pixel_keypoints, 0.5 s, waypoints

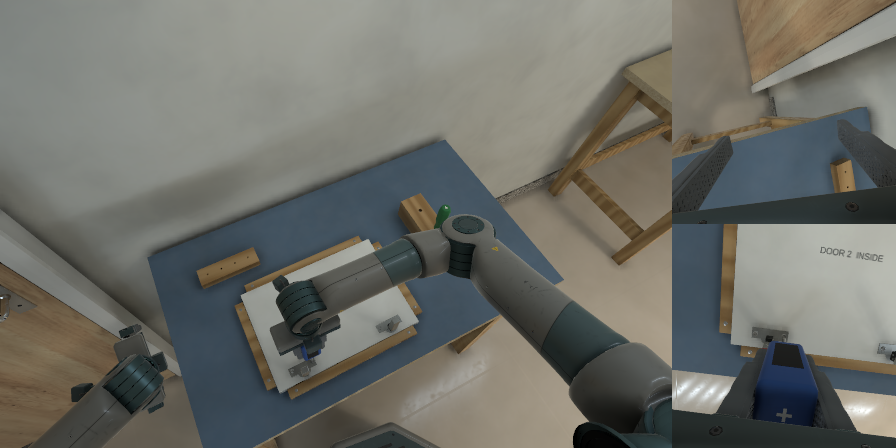R -59 275 918, 0 53 85, 90 -37 23, 42. L -408 292 885, -35 16 92, -36 -93 3, 128. Base. Camera 1086, 1 -52 -85

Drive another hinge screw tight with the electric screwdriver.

R471660508462691509483676507 L306714501298651501323751500 B500500500
